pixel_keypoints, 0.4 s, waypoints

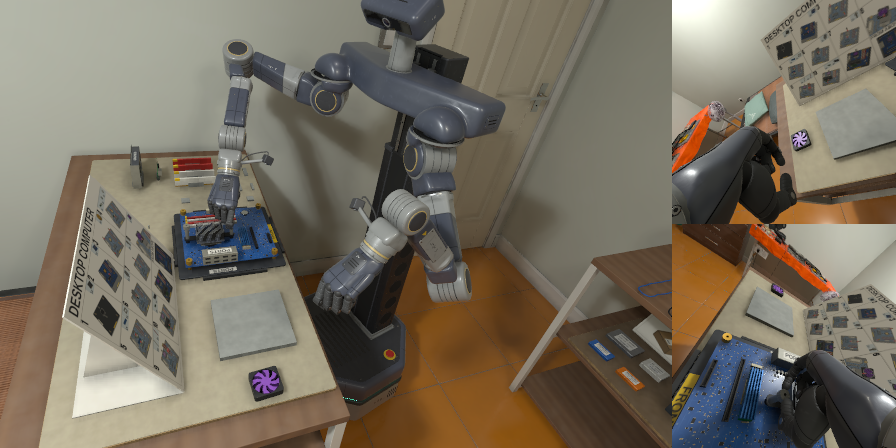R -294 1 1156, -14 80 58, 1 58 -81, 2, tips 11 35 106, 19 60 109, 7 45 63, -10 43 55, -22 42 51. L -1 164 831, -14 80 58, 81 -25 54, 4, tips 18 -33 107, 18 -61 108, 6 -43 74, -10 -40 66, -21 -39 59. Base. Camera 797, 14 -80 -58

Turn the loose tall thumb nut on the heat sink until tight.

R394445501395495504393505498t500497500i500503500m500500500r500499500l500500500 L508553500502618498495622502t500500500i500501500m500500500r500500500l501500499 B500500500
